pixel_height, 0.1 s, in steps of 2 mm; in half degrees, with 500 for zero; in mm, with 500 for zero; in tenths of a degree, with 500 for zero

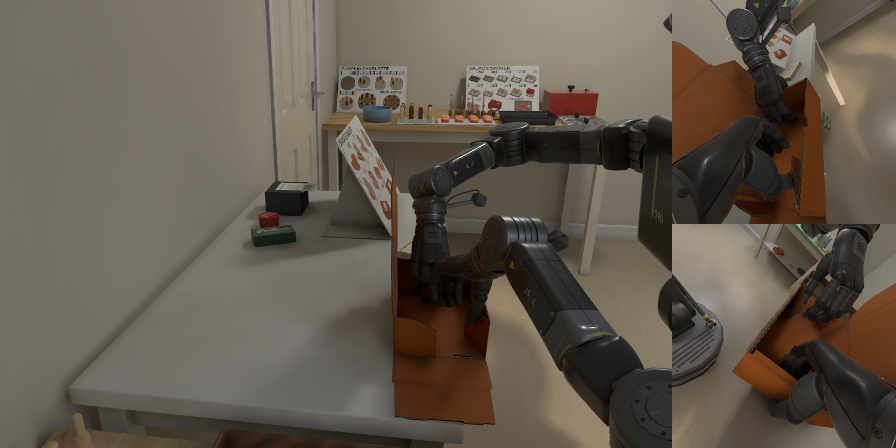R 202 512 979, 0 100 5, -8 5 -100, 47, tips 15 16 124, 21 78 125, 4 78 125, -12 78 121, -27 81 110. L 218 465 823, -6 99 12, 34 13 -93, 36, tips 13 -22 124, 21 -72 125, 4 -73 125, -13 -73 122, -28 -75 109. Base. Camera 1330, 0 35 94, 100 1 0

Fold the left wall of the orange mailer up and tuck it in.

R436293404503500499503t500500500i500505500m500500501r500500500l500500500 L457306435500499502499t501498500i500501500m500500500r500500500l500501500 B500500500
